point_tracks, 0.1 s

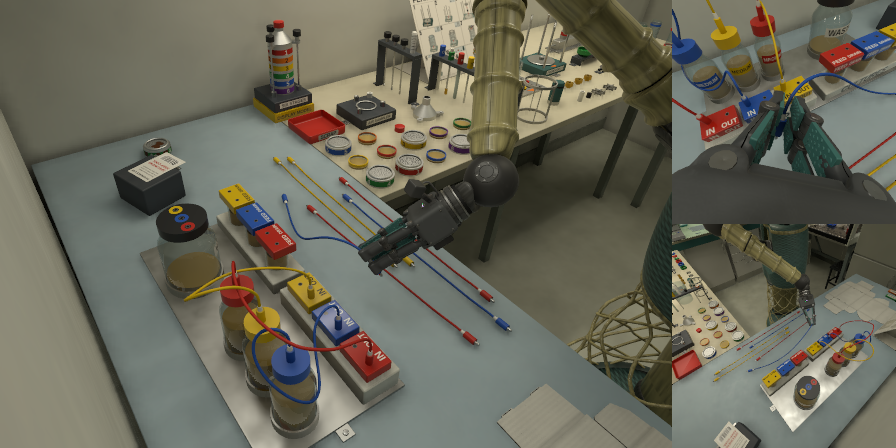R 67 55 874, -81 54 23, 3 -36 93, 11. Camera 737, 1 -78 -63
0: (432.1, 216.8, 0.847)
1: (373.7, 258.3, 0.860)
2: (372.9, 250.8, 0.889)

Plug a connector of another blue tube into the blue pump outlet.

0: (427.5, 219.8, 0.852)
1: (366.7, 256.4, 0.846)
2: (363.8, 251.1, 0.865)
